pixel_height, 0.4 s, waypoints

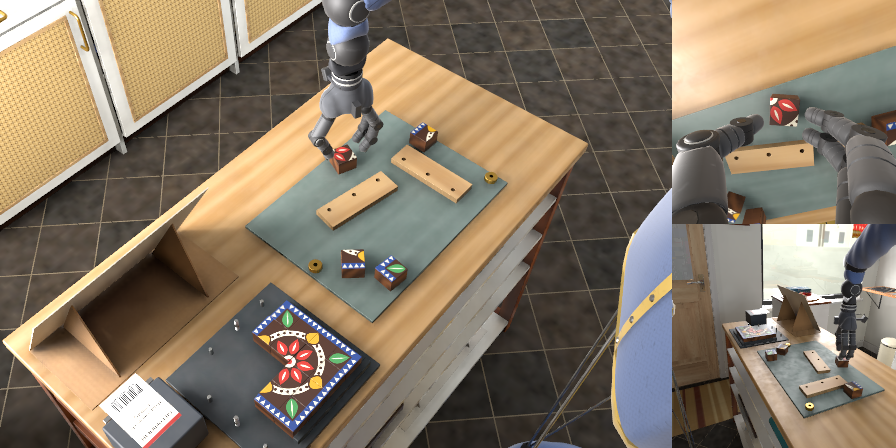R 29 1112 1072, 0 100 0, 89 0 46, 53, tips 0 -39 176, 15 37 178, -15 37 178. Base. Camera 1189, 1 79 61, 100 -1 0

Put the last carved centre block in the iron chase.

R343151054500500500499t500501500i500500500m500500500 B500500500
